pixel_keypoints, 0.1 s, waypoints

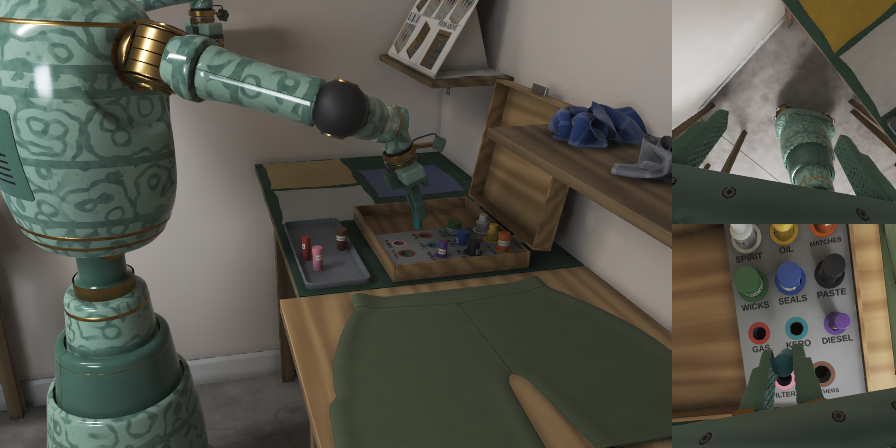R 178 -28 1427, 34 83 45, 29 36 -89, 18. L -347 -415 1782, 1 93 38, 72 26 -65, 110. Base. Camera 630, -1 -92 -38

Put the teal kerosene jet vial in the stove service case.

R575414493588481493594489497 L367199500 B499500500
